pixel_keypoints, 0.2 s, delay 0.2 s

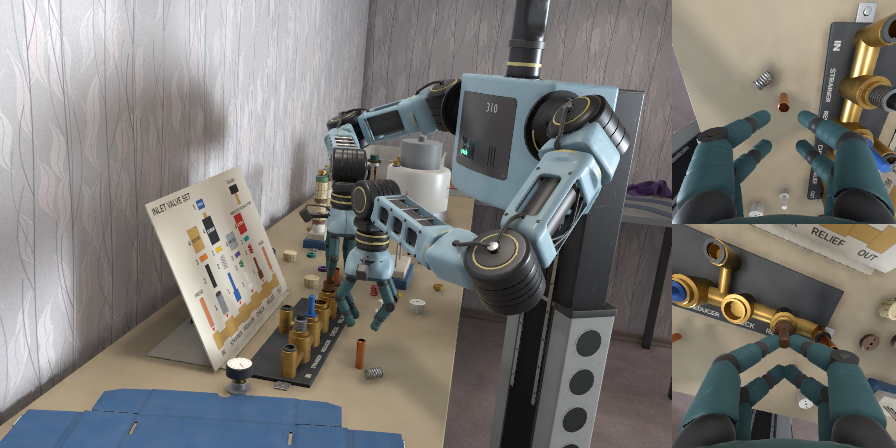R 7 93 1355, -8 96 26, -12 -27 96, 6, tips 19 -10 130, 19 12 130, -19 6 128, -19 -5 128. L 52 169 1173, -7 96 26, -97 -13 20, 28, tips 19 22 131, 19 -22 131, -19 -22 131, -19 22 131. Base. Camera 1348, 7 -96 -25

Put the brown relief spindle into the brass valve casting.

R506489502502574504501570500t500515493i500475486m500481489r500520488 L534544500514635500543641500i500500500m500500500r500500500
